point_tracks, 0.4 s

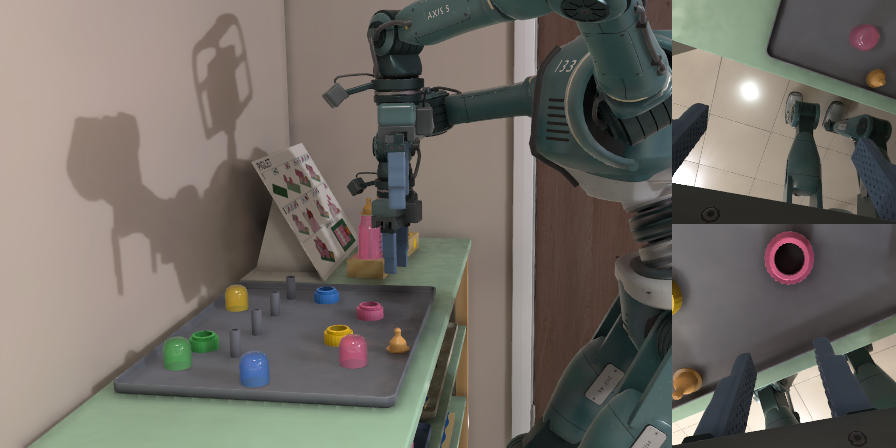R 107 70 1518, 3 98 19, 42 -19 89, 45. L 85 -42 1152, 3 98 18, 12 -19 98, 110. Base. Camera 468, -3 -98 -19
0: (394.0, 195.5, 1.495)
1: (388.5, 266.5, 1.489)
2: (401.6, 258.2, 1.547)
10: (396.8, 101.7, 1.130)
11: (400.5, 184.7, 1.215)
12: (395.9, 199.3, 1.088)
base: (0.000, 0.000, 0.000)

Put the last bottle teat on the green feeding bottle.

0: (393.6, 219.0, 1.405)
1: (389.6, 294.8, 1.398)
2: (399.7, 284.8, 1.458)
